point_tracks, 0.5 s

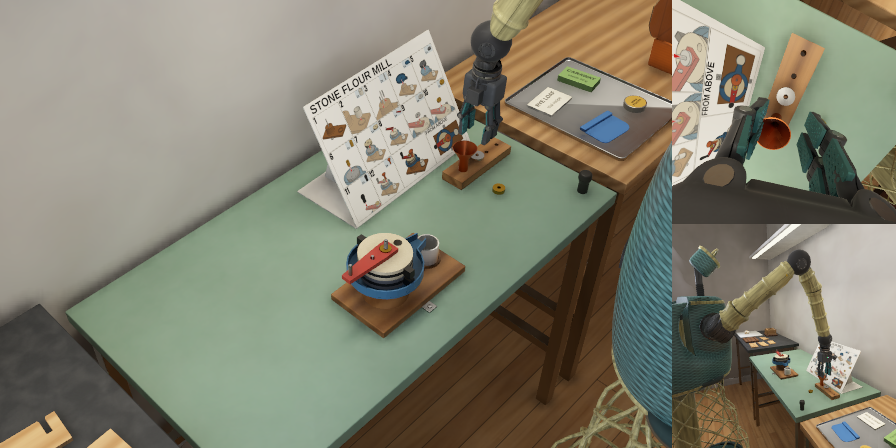R 329 -220 1927, 0 73 69, 77 44 -46, 49. Base. Camera 1299, -3 -73 -69
0: (483.7, 84.0, 1.845)
1: (464.6, 121.8, 1.943)
2: (490.0, 133.5, 1.911)
base: (0.000, 0.000, 0.000)

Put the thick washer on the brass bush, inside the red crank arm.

0: (483.9, 83.0, 1.857)
1: (467.5, 120.6, 1.958)
2: (491.2, 132.8, 1.921)
